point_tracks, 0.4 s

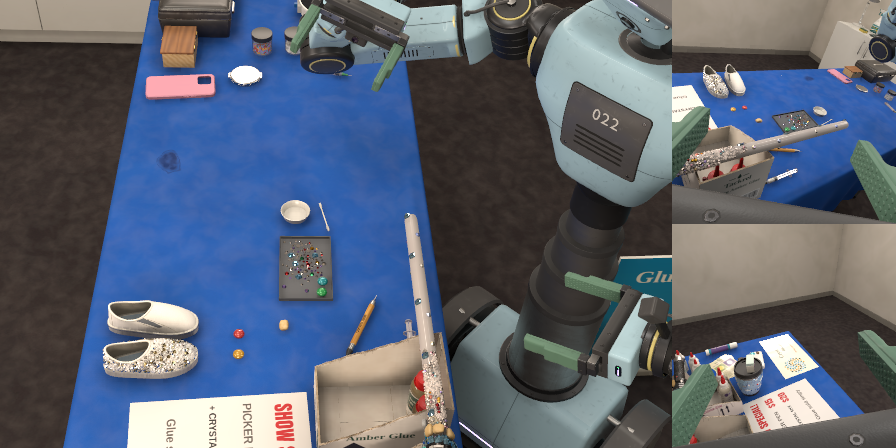R 3 -217 1212, -40 77 -50, -90 -44 5, 110. L 281 113 1166, -80 -26 53, 56 -61 55, 110. Camera 2000, 4 -69 -72
0: (371.2, 1.9, 1.272)
1: (381.0, 81.2, 1.210)
2: (293.5, 39.5, 1.215)
10: (646.3, 341.5, 1.102)
11: (575.2, 278.1, 1.202)
12: (531.5, 345.5, 1.130)

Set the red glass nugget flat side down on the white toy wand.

0: (341.4, 36.6, 1.287)
1: (348.1, 120.9, 1.235)
2: (262.4, 81.4, 1.244)
10: (646.0, 341.6, 1.102)
11: (575.0, 278.1, 1.202)
12: (531.2, 345.5, 1.131)
